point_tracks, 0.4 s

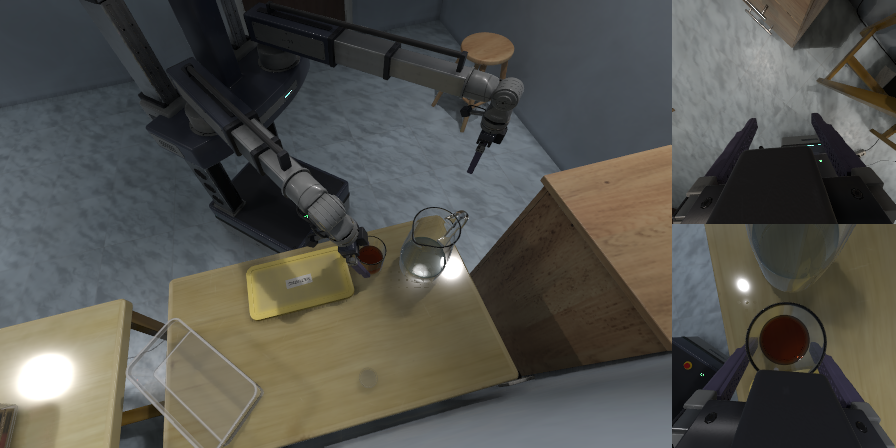R 77 89 813, 40 47 79, -2 86 -50, 80. L 440 -201 973, 6 50 86, -52 75 -40, 80. Camera 795, -6 -50 -86
0: (347.5, 237.0, 0.719)
1: (363.9, 239.9, 0.839)
2: (364.8, 274.9, 0.788)
10: (488.9, 129.9, 0.870)
11: (469.4, 169.8, 0.953)
12: (480.1, 148.5, 0.994)

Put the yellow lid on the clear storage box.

0: (331.4, 236.6, 0.722)
1: (349.5, 239.7, 0.842)
2: (349.5, 274.5, 0.791)
10: (488.9, 129.8, 0.870)
11: (469.4, 169.8, 0.953)
12: (480.1, 148.4, 0.993)
